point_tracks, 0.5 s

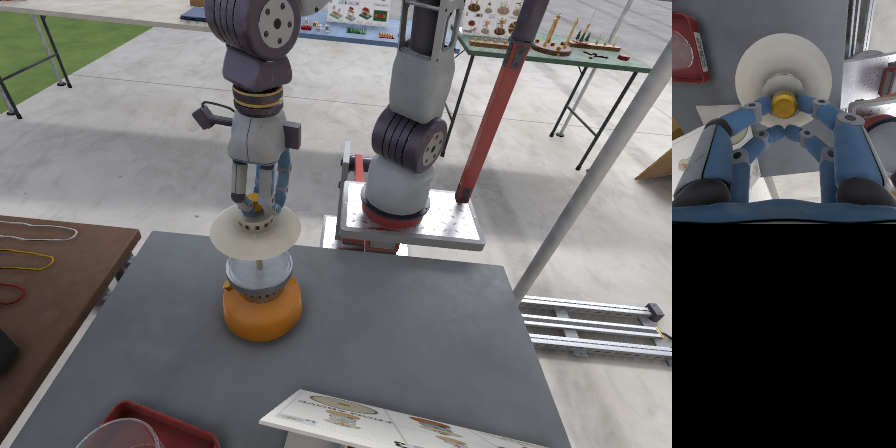R -107 -33 553, -8 75 66, 20 -64 75, 24, tips 18 -20 147, 18 21 147, -18 7 143, -18 -7 143. Base. Camera 623, 8 -75 -66
0: (259.5, 128.1, 0.474)
1: (258.9, 210.2, 0.537)
2: (269.0, 192.8, 0.570)
3: (0.018, -0.020, 0.147)
4: (0.018, 0.021, 0.147)
5: (-0.018, 0.007, 0.143)
6: (-0.018, -0.007, 0.143)
base: (0.000, 0.000, 0.000)

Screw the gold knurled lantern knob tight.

0: (257.4, 122.4, 0.485)
1: (273.3, 204.2, 0.550)
2: (252.6, 185.7, 0.580)
3: (0.018, -0.028, 0.146)
4: (0.018, 0.027, 0.147)
5: (-0.018, 0.021, 0.145)
6: (-0.018, -0.021, 0.145)
